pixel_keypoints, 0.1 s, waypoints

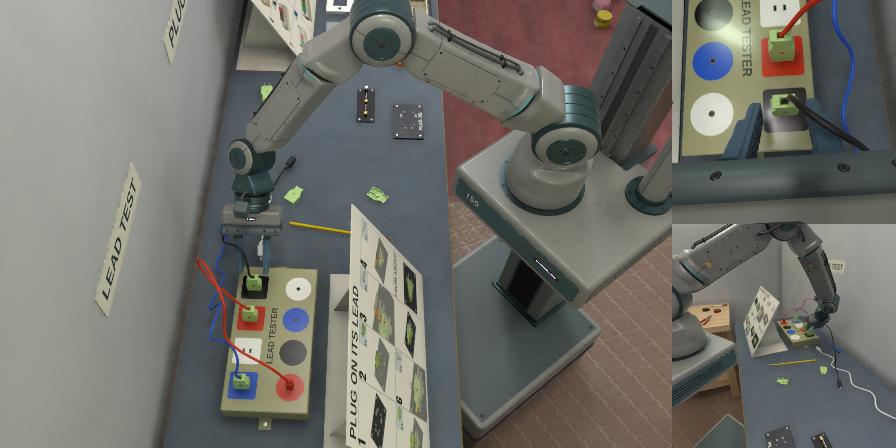R -163 84 1306, -3 95 32, -100 -3 0, 39. Base. Camera 1238, -1 -54 -84

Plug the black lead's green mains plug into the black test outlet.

R415436487432526488401525488
